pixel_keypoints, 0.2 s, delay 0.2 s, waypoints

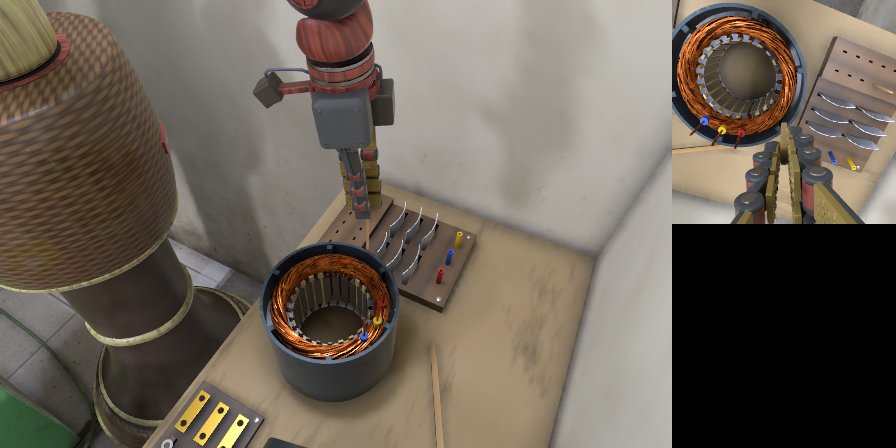R 34 -28 565, 15 65 75, 13 -76 63, 6. Camera 684, -4 -65 -76

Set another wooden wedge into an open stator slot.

R518471523529573525528554518
